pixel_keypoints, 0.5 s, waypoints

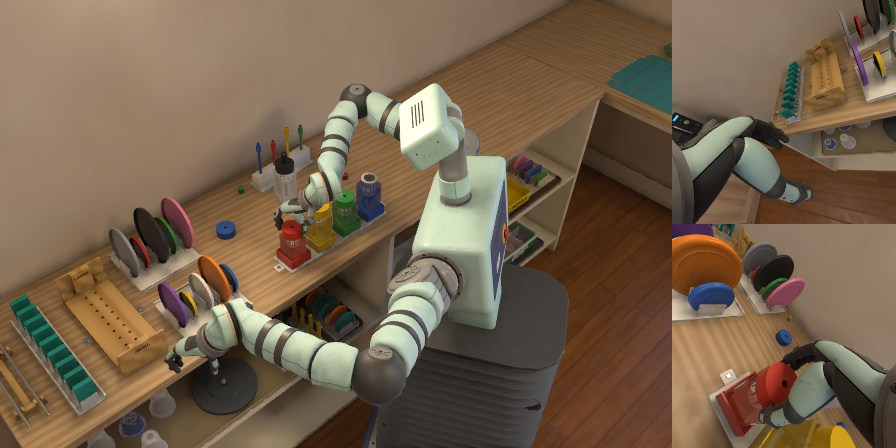R -114 15 1825, 0 74 67, -86 -34 37, 54, tips 10 5 104, 20 72 105, 5 72 105. L -277 286 1400, 0 73 68, 99 11 -12, 60, tips 13 -3 104, 20 -75 105, 6 -76 105. Base. Camera 1361, 0 -73 -68

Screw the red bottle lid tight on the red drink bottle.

R453454500470501514439513486t502495500i500505500m500505500 L352655500382716500340708501t500500500i500500500m500499500 B500500500
